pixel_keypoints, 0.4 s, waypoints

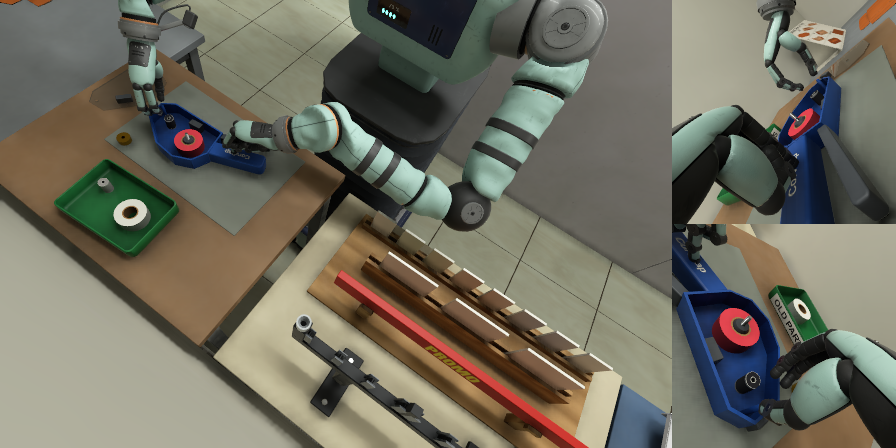R -351 -238 705, -15 45 88, -9 88 -46, 22, tips 13 22 104, 20 56 105, 5 56 105. L -195 -143 705, -55 35 76, 83 28 48, 0, tips 18 -37 67, 14 -43 105, 5 -37 62. Base. Camera 1483, 14 -43 -89

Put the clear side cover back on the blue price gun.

R265215509292285509292310508t500499500i500500500 L422344515405399514396393514t500500501i501504498m500500501 B500500500
